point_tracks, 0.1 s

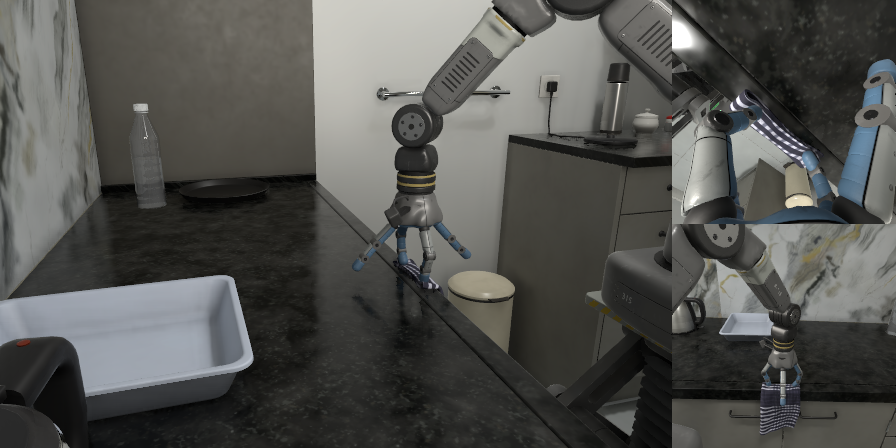R 126 69 815, 2 96 29, -26 -27 93, 66, tips 0 -40 123, 96 0 108, 0 40 123, -95 0 110. Camera 1134, -1 -96 -28
0: (414.6, 193.9, 0.780)
1: (423.7, 275.3, 0.775)
2: (402.2, 256.7, 0.855)
3: (0.000, -0.040, 0.123)
4: (0.096, 0.000, 0.108)
5: (0.000, 0.040, 0.123)
6: (-0.095, 0.000, 0.110)

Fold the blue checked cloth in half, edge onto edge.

0: (414.5, 194.3, 0.781)
1: (423.4, 275.5, 0.776)
2: (402.2, 257.1, 0.855)
3: (0.000, -0.039, 0.124)
4: (0.097, 0.000, 0.109)
5: (0.000, 0.039, 0.123)
6: (-0.097, 0.000, 0.108)
